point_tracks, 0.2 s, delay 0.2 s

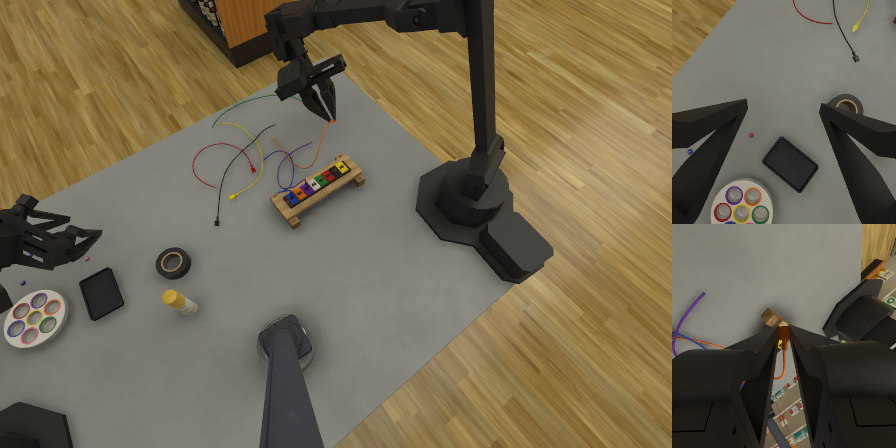R -11 -231 732, 45 71 54, 88 -26 -40, 9. L -438 8 576, 19 -11 98, 93 34 -14, 66. Camera 647, 0 -44 -90
0: (301.8, 62.6, 0.667)
1: (324.0, 118.7, 0.737)
2: (335.5, 113.6, 0.726)
10: (-4.4, 238.1, 0.459)
11: (98.8, 236.3, 0.570)
12: (57.3, 219.1, 0.582)

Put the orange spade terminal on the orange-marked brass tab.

0: (271.7, 93.3, 0.680)
1: (299.2, 148.0, 0.695)
2: (307.4, 143.1, 0.696)
10: (-4.4, 238.1, 0.458)
11: (98.8, 236.2, 0.570)
12: (57.3, 219.1, 0.582)
